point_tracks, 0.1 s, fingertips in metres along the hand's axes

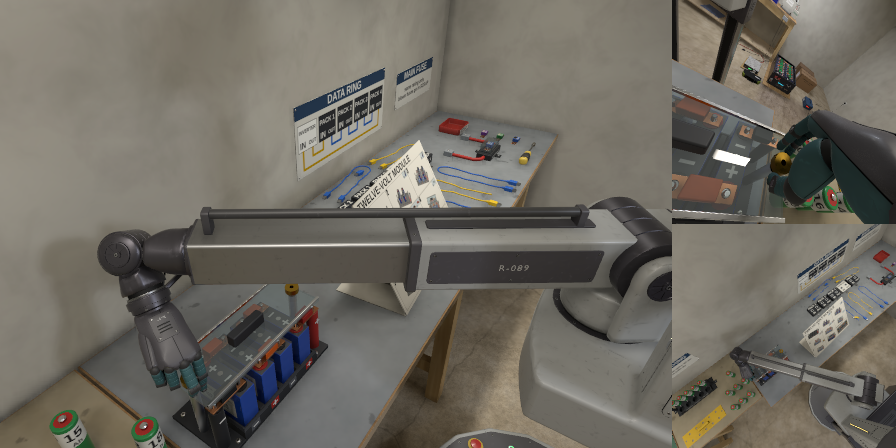R -239 253 724, 1 83 56, 61 44 -66, 34, tips 15 23 122, 23 72 123, 6 72 123, -8 31 78, -18 32 70. Base. Camera 762, 0 -83 -55
0: (174.9, 325.4, 0.657)
1: (184.0, 365.6, 0.742)
2: (196.9, 387.4, 0.706)
3 thumb: (0.015, 0.023, 0.122)
4 index: (0.023, 0.072, 0.123)
5 middle: (0.006, 0.072, 0.123)
6 ring: (-0.008, 0.031, 0.078)
7 little: (-0.018, 0.032, 0.070)
base: (0.000, 0.000, 0.000)

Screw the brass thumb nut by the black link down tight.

0: (174.2, 325.3, 0.656)
1: (184.5, 367.4, 0.738)
2: (195.2, 385.6, 0.708)
3 thumb: (0.015, 0.028, 0.122)
4 index: (0.024, 0.067, 0.123)
5 middle: (0.006, 0.067, 0.123)
7 little: (-0.017, 0.033, 0.070)
